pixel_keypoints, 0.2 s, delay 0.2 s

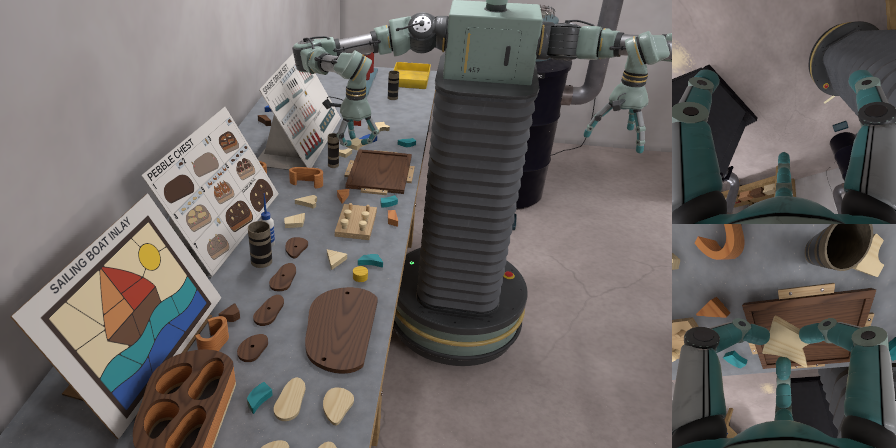R 58 -248 1928, 0 83 56, 74 -37 56, 37, tips 0 -25 132, 24 13 133, -24 13 133. L 775 -242 1729, 0 83 55, -98 -11 18, 142, tips 0 82 147, 71 -41 147, -71 -41 147. Base. Camera 981, 0 -83 -55

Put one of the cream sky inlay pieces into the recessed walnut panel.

R537367500533424500539416500t500501499i496498498m503499498 L791305500 B500500500
